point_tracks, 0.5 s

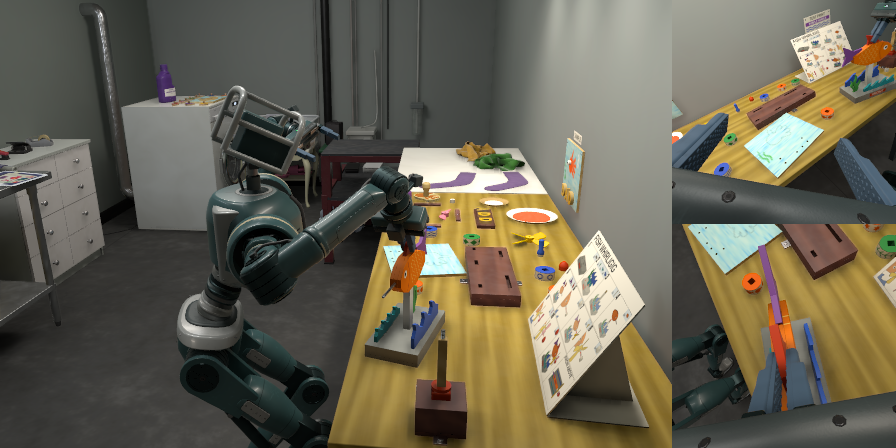R 162 48 1326, 27 60 75, 91 10 -41, 7. L -38 -246 1889, 77 43 -47, -63 63 -45, 110. Base. Camera 709, -3 -95 -32
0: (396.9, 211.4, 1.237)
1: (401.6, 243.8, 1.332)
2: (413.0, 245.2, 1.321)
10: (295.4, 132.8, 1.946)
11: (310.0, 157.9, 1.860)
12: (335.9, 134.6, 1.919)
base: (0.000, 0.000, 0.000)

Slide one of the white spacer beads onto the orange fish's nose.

0: (397.3, 211.5, 1.236)
1: (396.4, 243.1, 1.337)
2: (418.5, 245.9, 1.316)
10: (295.5, 132.8, 1.946)
11: (310.0, 157.9, 1.860)
12: (335.9, 134.7, 1.919)
